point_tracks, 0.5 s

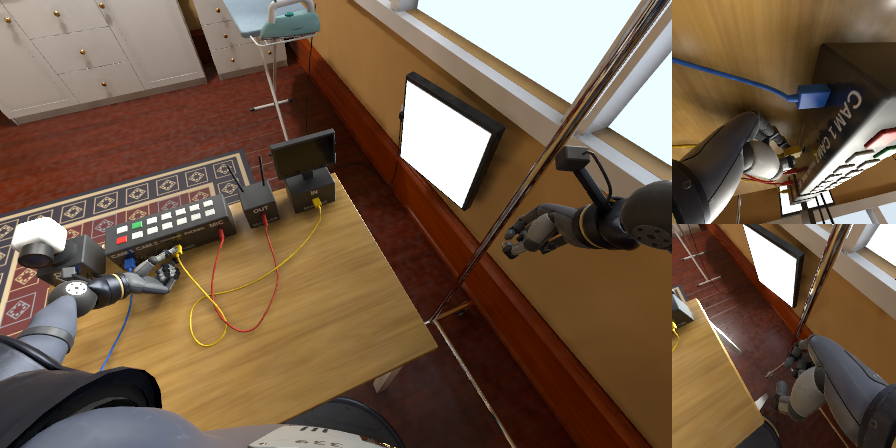R 294 36 519, -51 53 68, 52 -44 73, 11, tips 17 28 106, 17 66 108, 6 43 74, -10 40 66, -22 39 59. L -411 79 759, 50 -68 54, -10 -67 -74, 1, tips 16 -35 125, 17 -56 126, 6 -45 63, -10 -43 56, -22 -42 51. Base. Head 12 53. Camera 1450, -2 -59 -80
0: (574.9, 204.6, 0.437)
1: (501.5, 248.3, 0.507)
2: (503.5, 239.4, 0.530)
3: (0.017, 0.028, 0.106)
4: (0.017, 0.066, 0.108)
5: (0.006, 0.043, 0.074)
6: (-0.010, 0.040, 0.066)
7: (-0.022, 0.039, 0.059)
10: (134.0, 291.3, 0.694)
11: (172.6, 251.4, 0.751)
12: (176.7, 256.2, 0.766)
13: (0.016, -0.035, 0.125)
14: (0.017, -0.056, 0.126)
15: (0.006, -0.045, 0.063)
16: (-0.010, -0.043, 0.056)
17: (-0.022, -0.042, 0.051)
base: (0.000, 0.000, 0.000)
head: (0.216, 0.926)

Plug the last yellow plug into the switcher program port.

0: (575.2, 204.6, 0.437)
1: (501.8, 248.3, 0.507)
2: (503.7, 239.4, 0.530)
5: (0.006, 0.044, 0.074)
7: (-0.021, 0.039, 0.060)
10: (132.6, 288.4, 0.697)
11: (172.0, 249.4, 0.753)
12: (176.0, 254.1, 0.768)
13: (0.018, -0.049, 0.121)
14: (0.019, -0.041, 0.120)
16: (-0.011, -0.043, 0.056)
17: (-0.021, -0.041, 0.052)
